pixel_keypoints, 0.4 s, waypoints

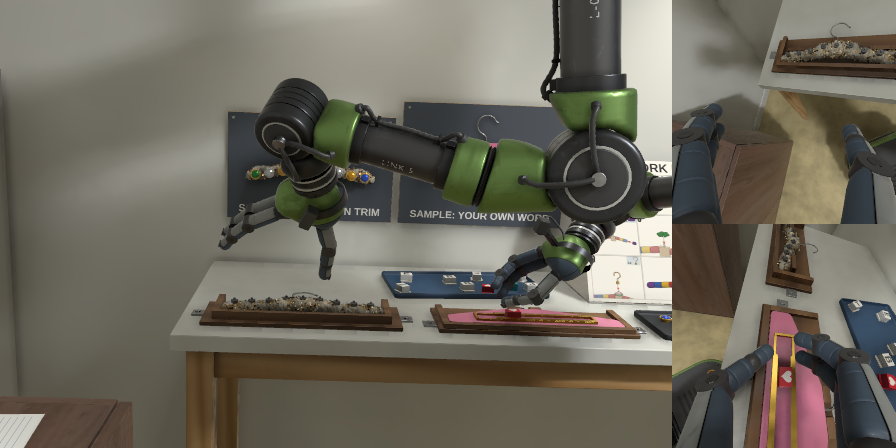R 289 118 1246, -79 56 25, -7 -50 87, 22, tips 0 -20 145, 12 19 147, -12 20 147. L -81 41 1032, -42 63 65, 90 35 25, 126, tips 0 75 145, 12 -74 147, -12 -74 147. Base. Camera 422, 4 -98 -20

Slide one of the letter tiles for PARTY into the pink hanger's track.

R721509513668569557674550548t500501500i500500500m500499500 L475459500 B500500500
